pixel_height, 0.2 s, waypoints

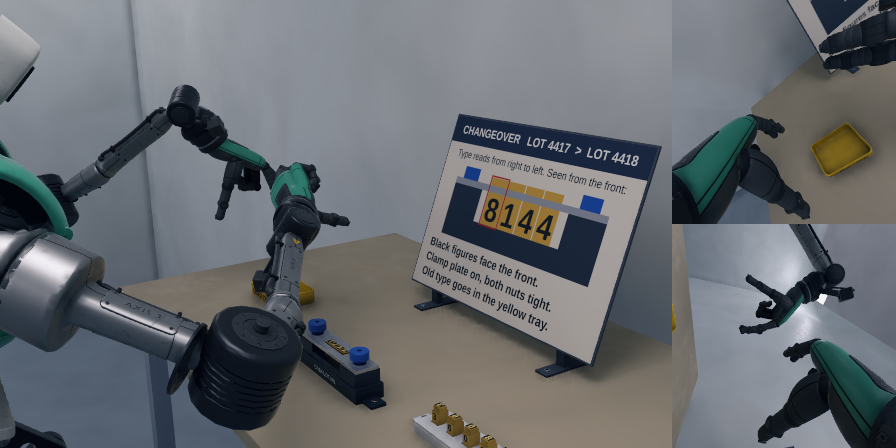R -40 308 1270, 55 21 81, -65 -50 57, 96, tips 15 -12 123, 23 106 124, 6 106 125, -10 40 67, -21 39 60. L -167 353 1399, 0 100 0, -88 0 -48, 96, tips 15 12 123, 23 -106 124, 6 -106 125, -10 -40 67, -21 -39 60. Base. Camera 511, -1 27 96, 100 4 0

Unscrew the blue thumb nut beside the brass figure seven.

R326209185486520551500t500500500i499500500m499500500r500500500l500500500 L250208158t500500500i499500500m500500500r500500500l500500500
